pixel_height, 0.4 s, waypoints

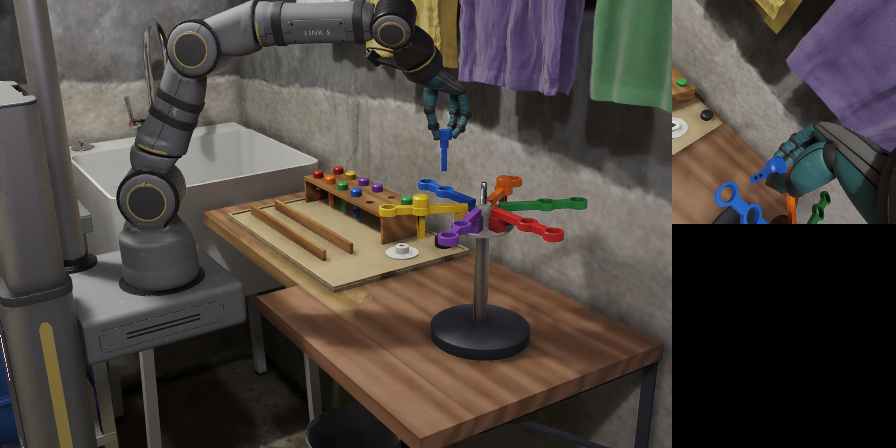R 169 318 1299, 0 100 0, 87 0 50, 17, tips 12 24 105, 19 54 106, 3 53 105. Base. Camera 632, -1 34 94, 100 3 0

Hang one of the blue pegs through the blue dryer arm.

R444138313500500500485t504522492i499483494m500494498 B500500500
